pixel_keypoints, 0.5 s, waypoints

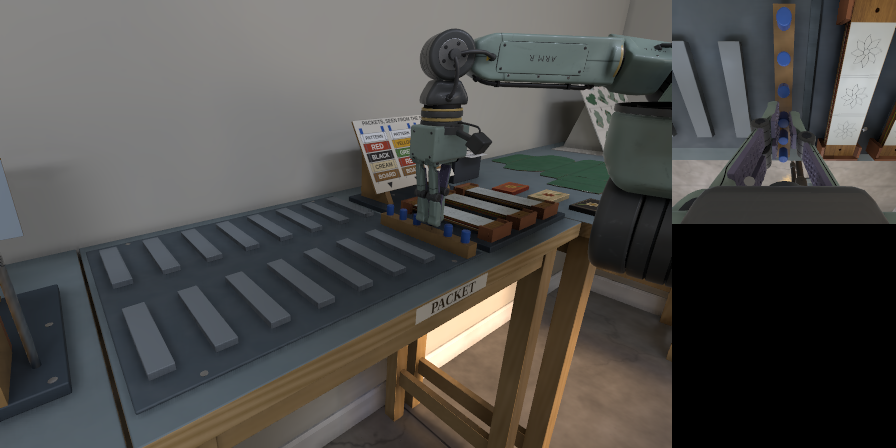R 168 -21 647, 1 93 36, 80 -22 56, 11. Base. Camera 260, -1 -93 -36

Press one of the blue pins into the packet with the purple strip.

R629341513619448517625445508 B500500500
